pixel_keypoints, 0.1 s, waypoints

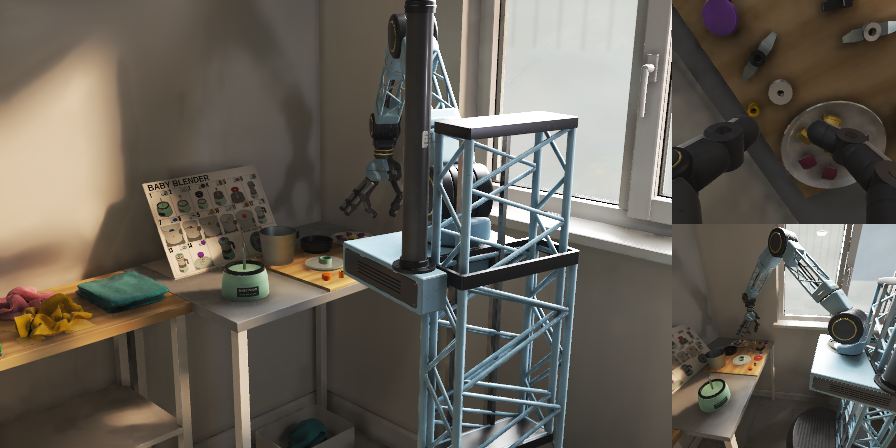R 152 -42 2550, 1 96 27, -97 7 -23, 39, tips 0 -32 176, 30 125 157, 0 30 178, -30 125 157. Base. Camera 776, 0 -96 -27

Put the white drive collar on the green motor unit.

R546439503555491504536493503t500500500i500500500m500500500r500500500 B500500500
